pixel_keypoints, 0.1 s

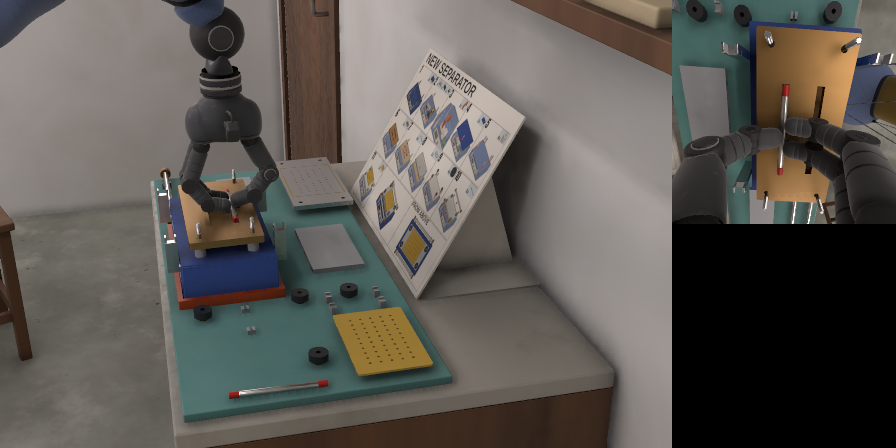R -161 -27 1408, 2 91 41, -97 11 -20, 0, tips 0 -13 158, 15 10 160, -15 9 160. Base. Camera 650, -2 -91 -41

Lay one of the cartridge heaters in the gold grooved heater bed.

R388360500402471500386473500t500498500i500502500m500502500 B500500500
